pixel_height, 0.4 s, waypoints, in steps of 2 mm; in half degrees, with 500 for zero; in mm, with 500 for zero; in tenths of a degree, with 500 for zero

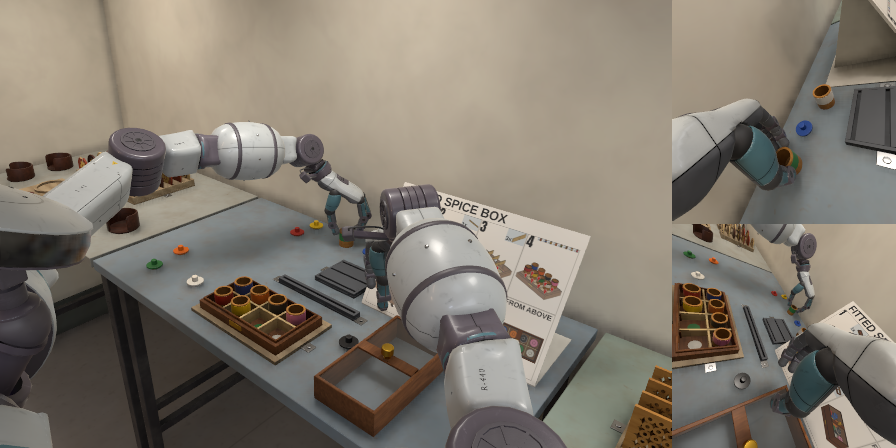R 90 567 891, 0 100 1, -7 -1 100, 52, tips 21 22 154, 34 94 155, 9 94 155. L 33 657 1353, -1 100 0, -100 -1 -6, 37, tips 21 -29 153, 30 -86 155, 6 -87 155. Base. Camera 1511, 0 43 90, 100 -1 0

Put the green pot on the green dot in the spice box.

R379289472500500500501t500500500i500500500m500500500 L345228426499500499483t501492499i500505499m500502500 B500500500
